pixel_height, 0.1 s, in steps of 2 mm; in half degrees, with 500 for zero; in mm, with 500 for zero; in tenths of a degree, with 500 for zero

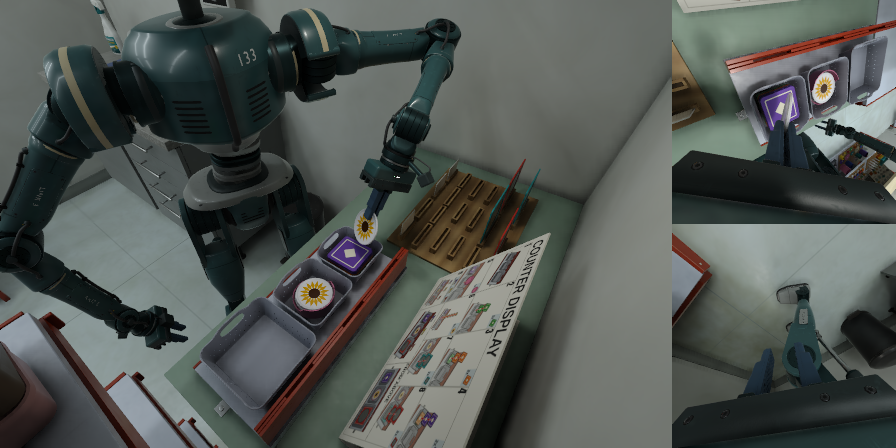R -508 944 473, 33 91 24, -43 -8 90, 30. L 64 520 543, -37 88 -29, -82 -45 -35, 4. Base. Camera 1509, -2 71 70, 100 3 0

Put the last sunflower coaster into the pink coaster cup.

R181332283 L354226494495485510496
